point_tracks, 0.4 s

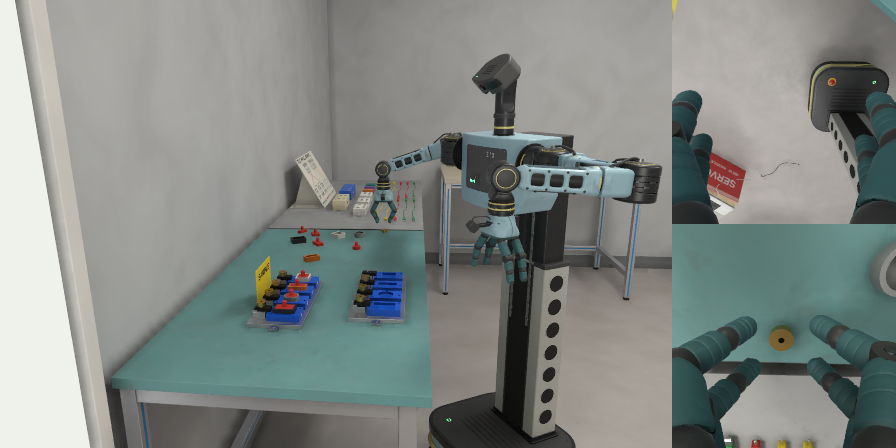R 207 -21 2274, 3 97 23, -99 0 11, 36, tips 18 -27 131, 19 26 131, -19 26 131, -19 -26 131. L 384 105 1235, 3 97 25, -37 -22 90, 112, tips 19 66 131, 19 -66 131, -19 -66 131, -19 66 131. Base. Camera 621, -3 -97 -25
0: (382.4, 191.0, 2.246)
1: (389.0, 218.2, 2.270)
2: (376.1, 218.2, 2.277)
3: (0.018, -0.027, 0.131)
4: (0.019, 0.026, 0.131)
5: (-0.019, 0.026, 0.131)
6: (-0.019, -0.026, 0.131)
10: (499.5, 218.2, 1.205)
11: (479.6, 259.4, 1.295)
12: (515.9, 276.0, 1.176)
13: (0.019, 0.066, 0.131)
14: (0.019, -0.066, 0.131)
15: (-0.019, -0.066, 0.131)
16: (-0.019, 0.066, 0.131)
base: (0.000, 0.000, 0.000)

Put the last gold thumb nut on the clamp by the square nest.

0: (383.3, 190.4, 2.284)
1: (389.7, 217.0, 2.311)
2: (377.0, 217.1, 2.315)
10: (499.4, 218.2, 1.206)
11: (479.6, 259.4, 1.295)
12: (515.9, 276.1, 1.176)
